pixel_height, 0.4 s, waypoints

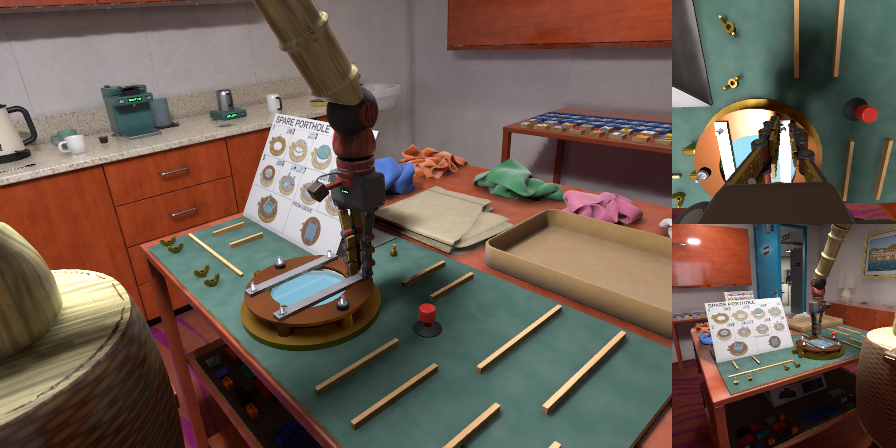R 16 404 735, 0 100 0, 62 0 -78, 14. Base. Camera 487, -3 40 92, 100 8 0

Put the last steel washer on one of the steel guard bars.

R361264083500501500515 B500500500
